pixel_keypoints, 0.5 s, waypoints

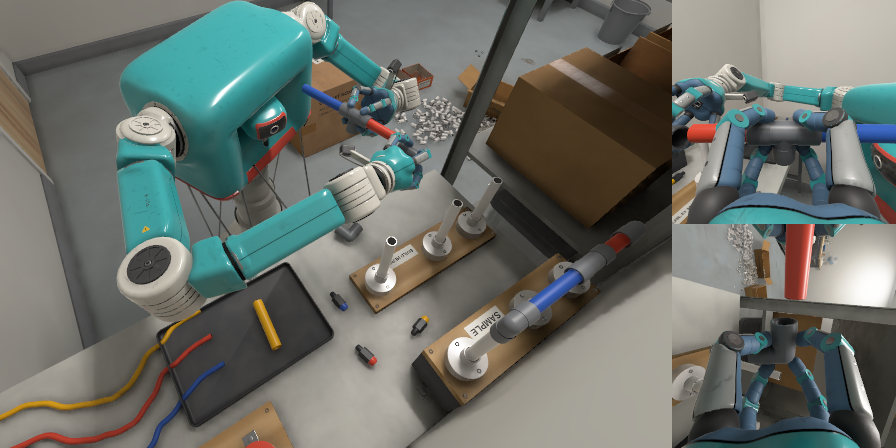R 149 -130 689, 58 -41 70, 71 -15 -69, 27, tips 0 -25 122, 24 0 122, 0 16 119, -24 0 122. L 42 -226 742, -61 44 -66, -39 -89 -23, 33, tips 0 22 121, 22 0 122, 0 -24 121, -25 0 121. Base. Camera 1580, 3 -56 -83

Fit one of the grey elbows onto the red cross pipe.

R540419514566391499579385513t500516493i478498488m500491496r521498490 L548319500515324502523350498t500477487i463492474m499542466r542491467 B500500500
